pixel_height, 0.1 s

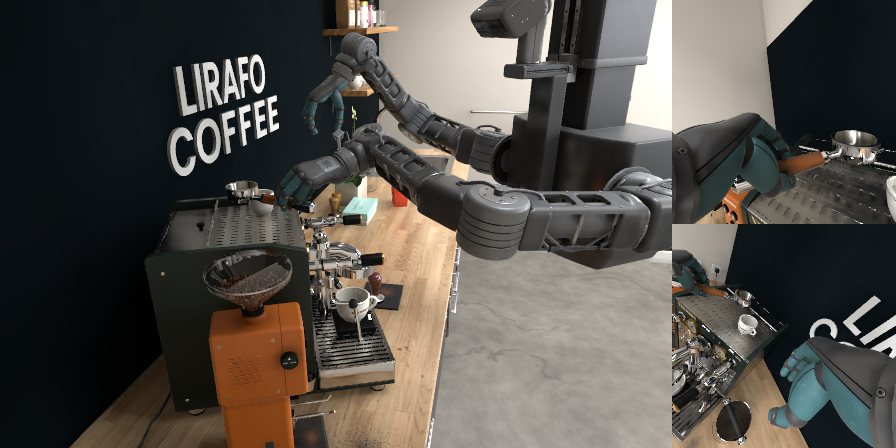R -37 251 1303, 0 100 0, -95 0 -32, 49, tips 15 15 124, 21 79 125, 4 79 125, -12 80 122. L -118 336 948, -64 77 1, 49 40 77, 13, tips 14 -27 124, 23 -58 125, 6 -54 125, -10 -43 56. Base. Camera 800, -1 38 93, 100 4 0

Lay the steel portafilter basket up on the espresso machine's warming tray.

R325127549500500500501t500500500i500500500m500500500r500500500 L277212445501499500487t506477493i499509497m500506496r500501501 B500500500
